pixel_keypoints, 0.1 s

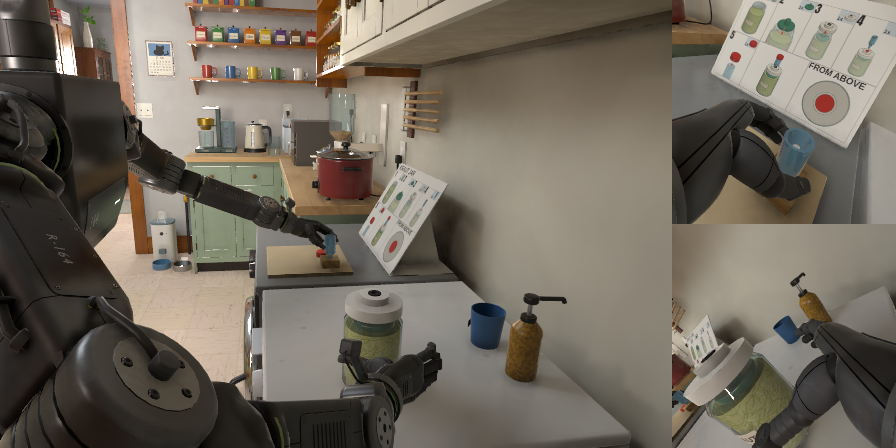R 76 195 683, -23 -9 97, 97 -4 22, 81, tips 13 -31 89, 18 110 89, 4 110 91, -11 111 87, -26 104 71. L -22 56 1286, 69 68 -25, -51 21 -83, 50, tips 13 -8 105, 20 -70 105, 5 -70 105, -8 -34 56, -18 -33 50. Base. Camera 1324, 2 -96 -26

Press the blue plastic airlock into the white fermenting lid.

R580739500519693500578683499t500500500i500501499m500500500r500500500l500501498 L465487499485534496500524502t500500500i500499500m500499500r500500500l500500500 B500500500
